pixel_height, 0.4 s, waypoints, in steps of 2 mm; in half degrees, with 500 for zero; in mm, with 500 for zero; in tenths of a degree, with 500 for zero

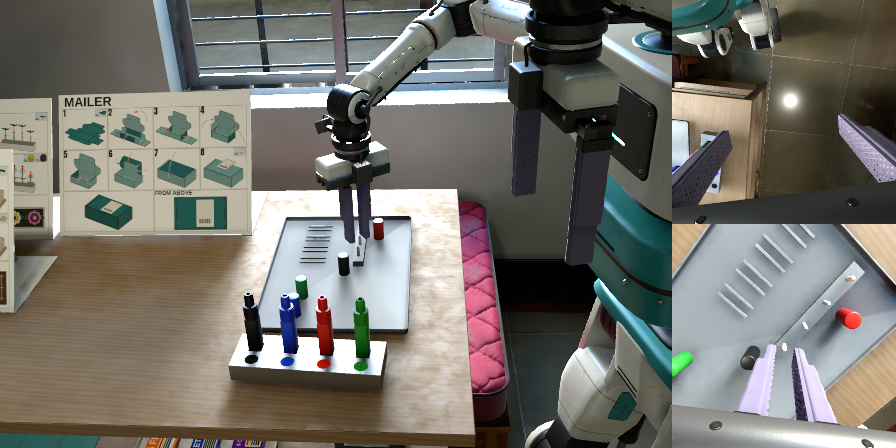R -10 744 1231, 0 100 0, 88 0 47, 20. L 188 391 661, 0 100 0, 16 0 -99, 128. Base. Camera 1591, -3 51 86, 100 7 0

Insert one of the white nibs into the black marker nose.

R357245409500499500500 L548214600
